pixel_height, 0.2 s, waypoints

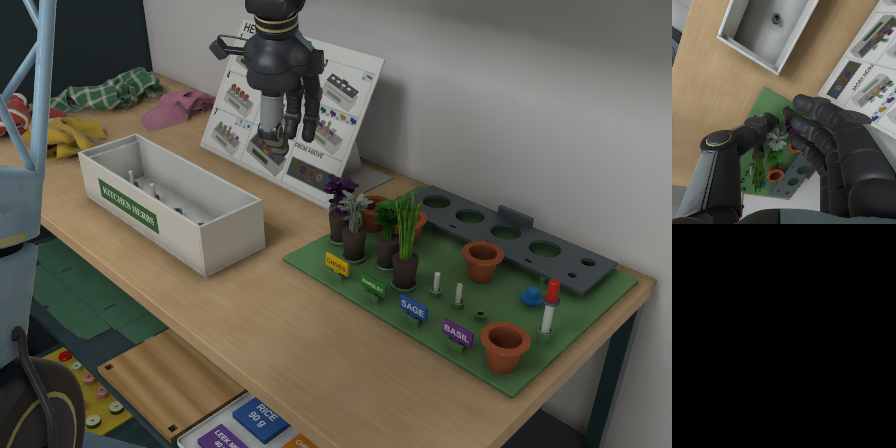R -80 430 989, 1 98 22, 28 -21 94, 19, tips 0 -22 176, 30 20 178, 0 20 179, -30 20 178. Base. Camera 662, 0 51 86, 100 0 0

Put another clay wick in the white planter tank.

R315138236499518501501t500500500i500500500m500500500r500500500 B500500500
